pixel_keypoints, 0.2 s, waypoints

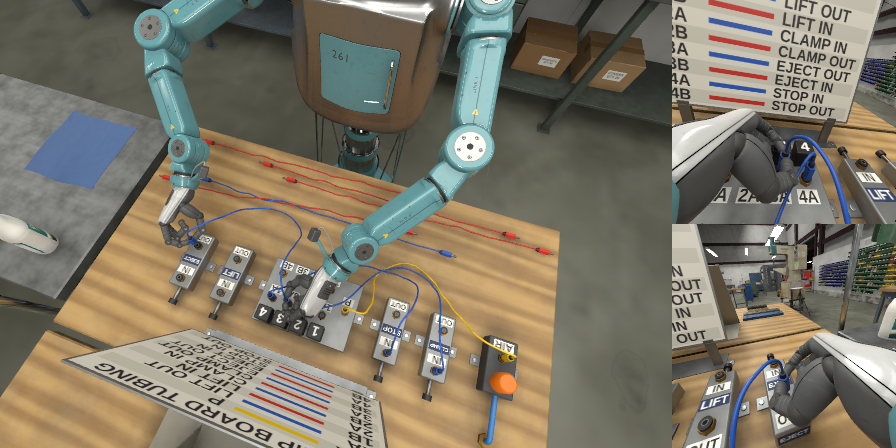R -349 47 782, 38 84 38, -82 50 -29, 3, tips 18 34 107, 18 58 108, 6 45 63. L -118 175 723, -78 23 59, 5 -90 43, 2, tips 17 -34 107, 18 -57 109, 6 -45 63. Base. Camera 806, 0 -42 -91

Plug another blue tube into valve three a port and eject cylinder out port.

R328465502361525500355530503t501512493i502489494m500500500 L487606505448608503447619508t502487493i503513492m500500500 B500500500
